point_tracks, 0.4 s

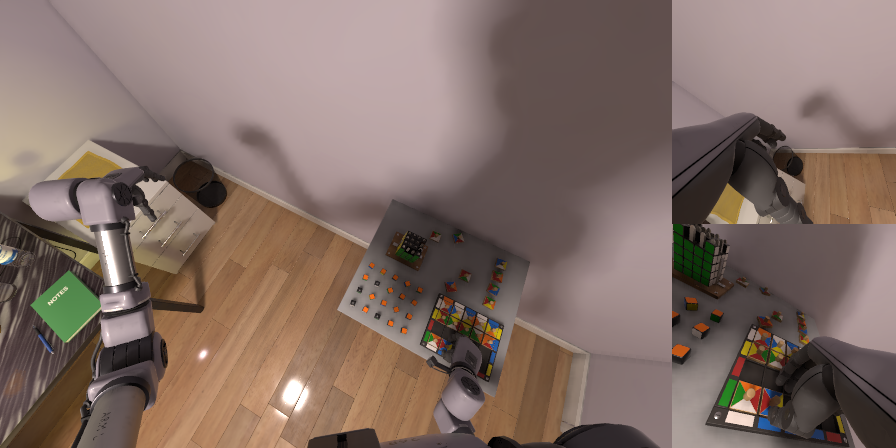R 361 388 815, -1 34 94, 70 -67 24, 28, tips 15 23 124, 22 66 125, 5 66 125, -11 40 63, -27 37 56. L -481 -71 680, 0 36 93, 14 92 -36, 96, tips 15 12 123, 26 -105 124, 5 -106 125, -16 -106 122, -40 -102 103. Base. Camera 946, 0 -36 -93
0: (466.9, 350.1, 0.702)
1: (443.9, 351.1, 0.810)
2: (452.8, 339.3, 0.821)
3: (0.015, 0.023, 0.124)
4: (0.022, 0.066, 0.125)
5: (0.005, 0.066, 0.125)
6: (-0.011, 0.040, 0.063)
7: (-0.027, 0.037, 0.056)
10: (118.1, 171.2, 0.569)
11: (151.2, 216.1, 0.660)
12: (156.2, 177.3, 0.701)
13: (0.015, 0.012, 0.123)
14: (0.026, -0.105, 0.124)
15: (0.005, -0.106, 0.125)
16: (-0.016, -0.106, 0.122)
17: (-0.040, -0.102, 0.103)
base: (0.000, 0.000, 0.000)

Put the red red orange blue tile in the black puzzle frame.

0: (472.0, 320.8, 0.715)
1: (451.7, 327.2, 0.820)
2: (454.4, 313.6, 0.834)
3: (0.015, 0.028, 0.124)
6: (-0.011, 0.040, 0.066)
7: (-0.027, 0.037, 0.059)
10: (118.4, 171.1, 0.569)
11: (151.4, 216.0, 0.660)
12: (156.4, 177.3, 0.702)
